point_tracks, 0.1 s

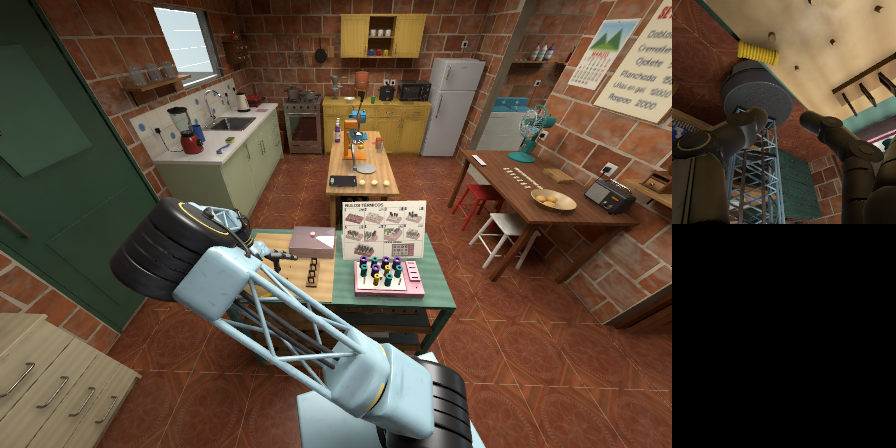R -272 217 913, 32 79 52, 68 -57 46, 35, tips 0 -30 176, 30 125 157, 0 28 178, -30 124 157. Base. Head -15 41. Camera 1766, 0 -76 -65
0: (253.4, 255.3, 0.851)
1: (262.8, 281.0, 0.901)
2: (273.7, 271.8, 0.926)
3: (0.000, -0.030, 0.176)
4: (0.030, 0.125, 0.157)
5: (0.000, 0.028, 0.178)
6: (-0.030, 0.124, 0.157)
base: (0.000, 0.000, 0.000)
head: (-0.268, 0.708)

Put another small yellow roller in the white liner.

0: (249.8, 257.2, 0.848)
1: (261.4, 282.4, 0.898)
2: (271.1, 272.1, 0.927)
6: (-0.030, 0.125, 0.157)
